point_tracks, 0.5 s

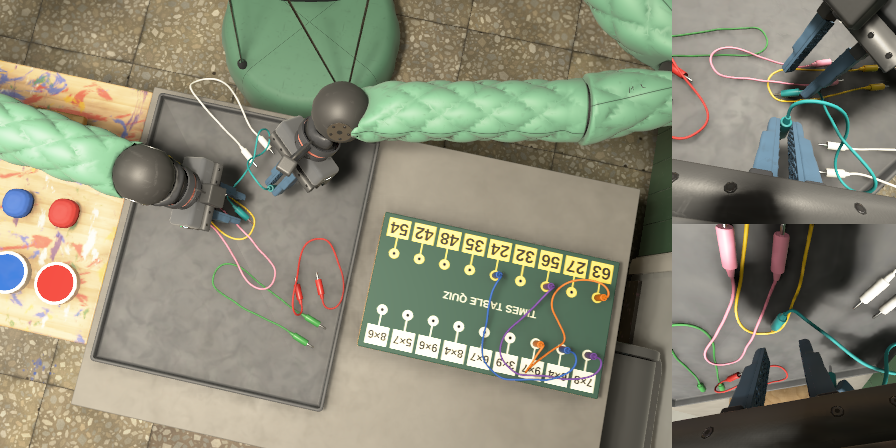R -176 -28 1084, 49 21 84, 19 -97 13, 32. L -101 -68 1062, -53 46 71, -57 -81 11, 10. Base. Camera 1137, 0 -13 -99
0: (185.4, 189.3, 0.982)
1: (230.4, 221.3, 1.080)
2: (236.7, 192.1, 1.087)
10: (310.6, 144.3, 0.977)
11: (270.5, 176.1, 1.064)
12: (280.5, 190.5, 1.061)
base: (0.000, 0.000, 0.000)

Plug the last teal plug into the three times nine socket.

0: (193.1, 193.9, 1.019)
1: (235.4, 224.2, 1.118)
2: (241.2, 196.0, 1.125)
10: (310.7, 144.3, 0.976)
11: (272.2, 178.5, 1.063)
12: (278.9, 188.1, 1.061)
